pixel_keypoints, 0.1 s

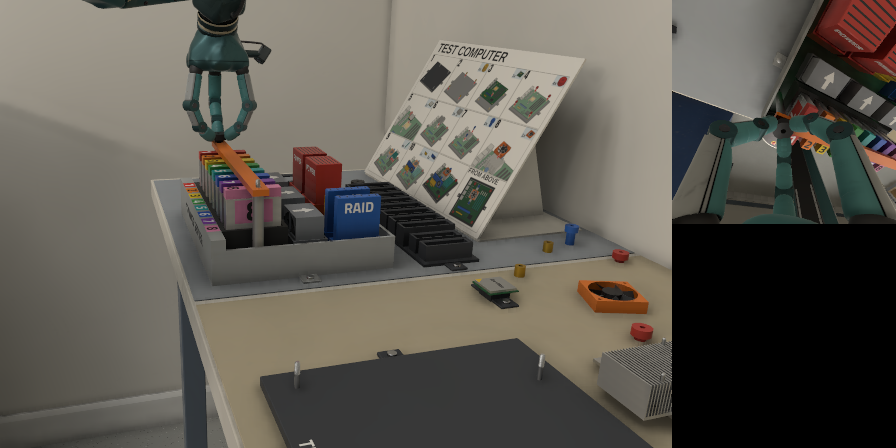R -181 -143 1038, -1 98 22, 28 21 -94, 18, tips 0 -17 150, 14 8 150, -15 9 151. Base. Camera 331, 3 -95 -32

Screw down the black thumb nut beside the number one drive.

R381241499383358498384361501t500526484i468479472m531477473 B500500500
